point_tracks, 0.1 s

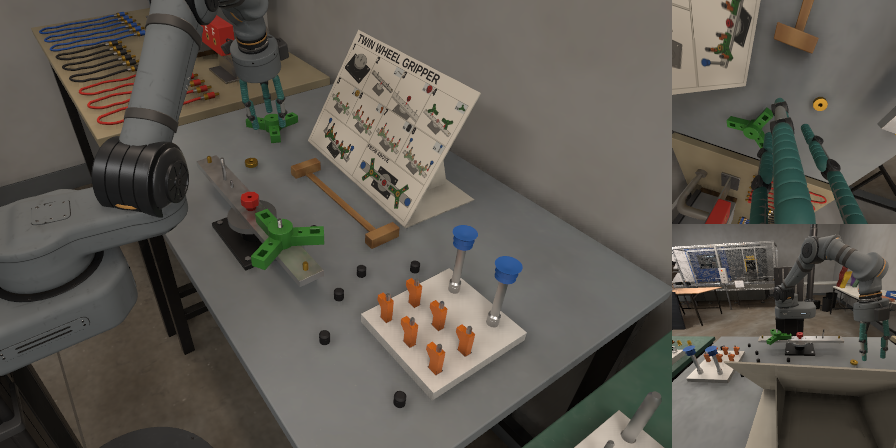R -161 -255 1222, 5 59 81, 7 80 -59, 57. Base. Camera 1523, 0 -78 -63
0: (259.0, 75.0, 1.125)
1: (267.8, 105.6, 1.245)
2: (267.7, 127.5, 1.199)
base: (0.000, 0.000, 0.000)

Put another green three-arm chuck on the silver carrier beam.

0: (258.2, 71.4, 1.179)
1: (266.0, 98.7, 1.300)
2: (268.8, 120.4, 1.258)
